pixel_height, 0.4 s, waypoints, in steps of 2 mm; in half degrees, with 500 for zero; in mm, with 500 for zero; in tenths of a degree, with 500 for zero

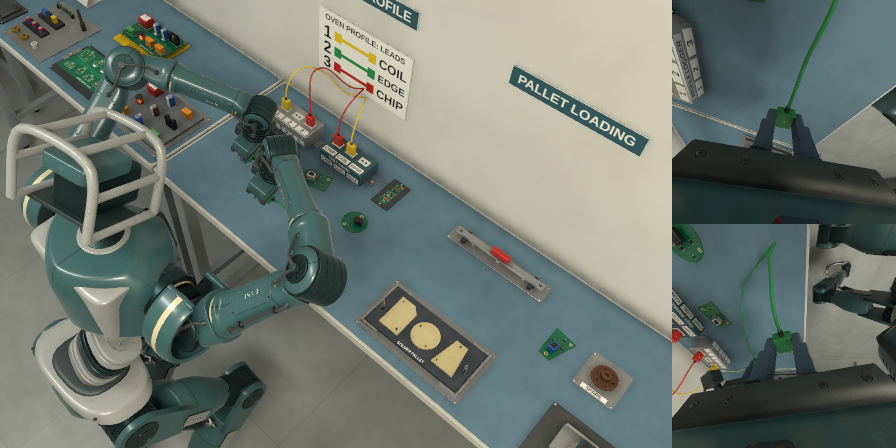R -127 1137 936, -19 95 26, -59 10 -80, 23. L -191 1224 1136, -23 94 27, -56 10 -82, 23. Base. Camera 2168, 2 80 60, 100 -2 0

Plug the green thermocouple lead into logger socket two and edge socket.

R276191532500462466477 L247130516501462466477 B500500500
